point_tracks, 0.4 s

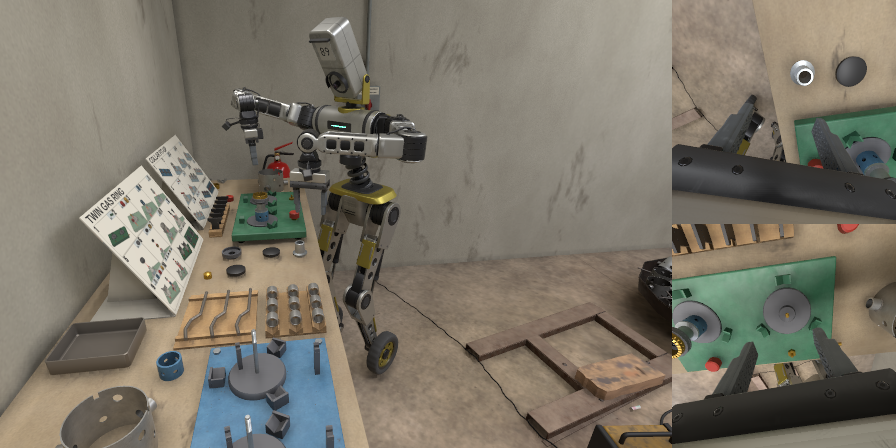R -313 -247 1471, 6 91 40, -25 -38 89, 66. L -78 -45 1177, 0 92 40, -97 -10 21, 71. Base. Camera 571, 1 -92 -40
0: (248.7, 126.8, 1.422)
1: (254.1, 161.2, 1.432)
2: (252.7, 156.1, 1.509)
10: (308.8, 170.2, 1.129)
11: (295.6, 207.0, 1.186)
12: (324.0, 209.6, 1.167)
base: (0.000, 0.000, 0.000)

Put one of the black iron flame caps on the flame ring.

0: (248.9, 121.9, 1.502)
1: (254.0, 154.6, 1.514)
2: (249.3, 150.1, 1.586)
10: (278.3, 183.4, 1.123)
11: (265.8, 220.3, 1.176)
12: (294.7, 222.2, 1.165)
